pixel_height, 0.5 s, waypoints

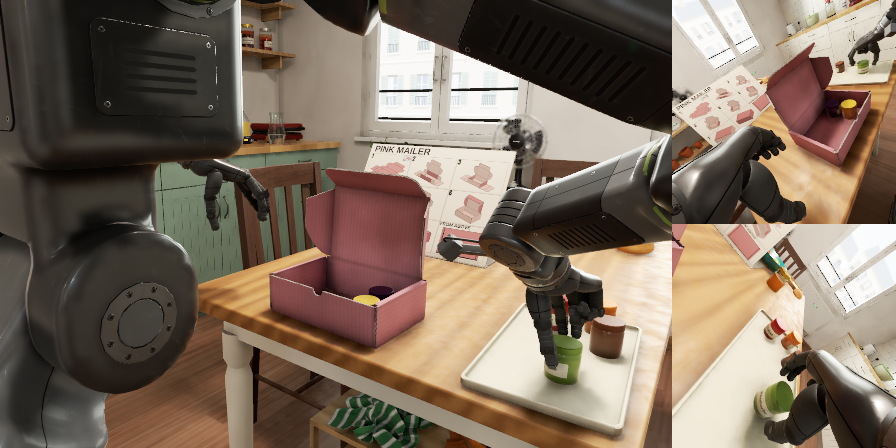R 306 298 603, 25 97 -2, 62 -15 77, 65, tips 15 7 124, 24 87 125, 7 87 126, -10 40 66, -22 40 59. L -182 199 906, 20 97 -15, -93 14 -35, 76, tips 15 -1 124, 21 -92 125, 4 -92 125, -13 -93 122, -28 -94 107. Base. Camera 353, 0 22 97, 100 -1 0

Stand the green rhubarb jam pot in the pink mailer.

R560341056500500500468t500517500i500482500m500482500l500500500 L238218153500500500501t500501500i500500501m500500500r500500500l500499500 B500500500
